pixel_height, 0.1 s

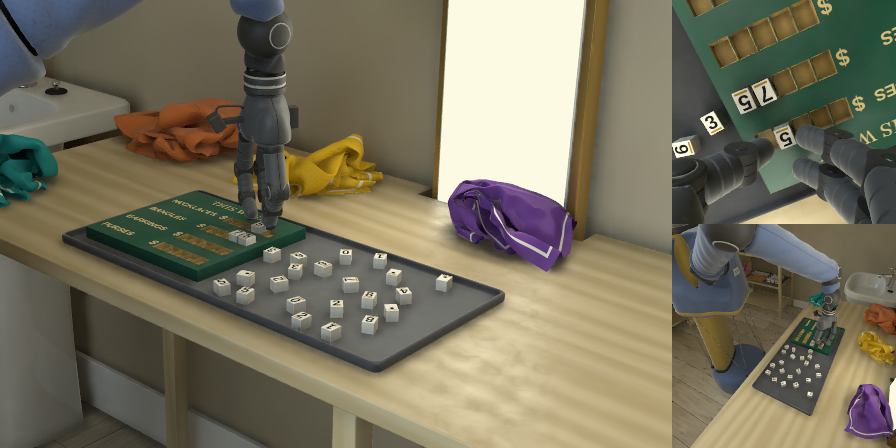R -92 572 1541, 0 100 1, -38 -1 92, 17, tips 0 -20 177, 15 19 178, -15 19 178. Base. Camera 629, 1 36 93, 100 -2 0

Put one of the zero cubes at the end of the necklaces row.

R270204066499501500501t500500500i500501501m500500500
